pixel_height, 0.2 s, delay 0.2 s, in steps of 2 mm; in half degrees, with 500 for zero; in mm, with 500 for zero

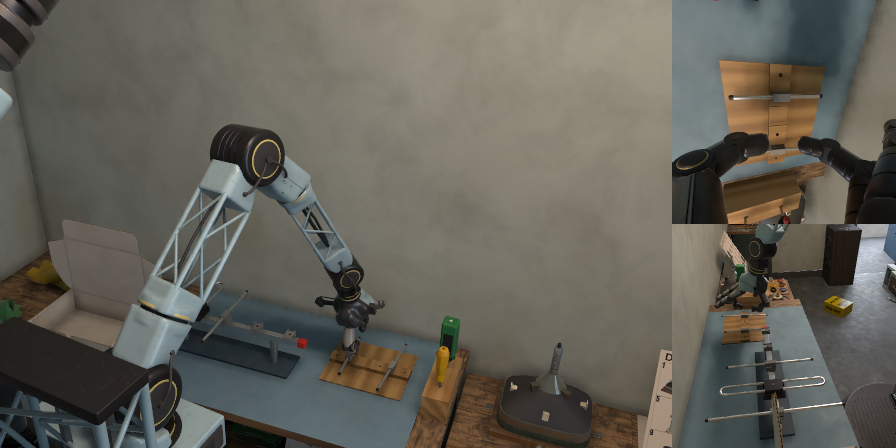R 91 1154 1511, 19 95 24, 32 -29 90, 34, tips 0 -30 158, 30 124 157, 0 27 161, -30 123 159. Camera 2048, 1 47 88, 100 -2 0

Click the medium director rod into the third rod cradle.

R388349431482500513501t500500500i500500500m500500500r500502498
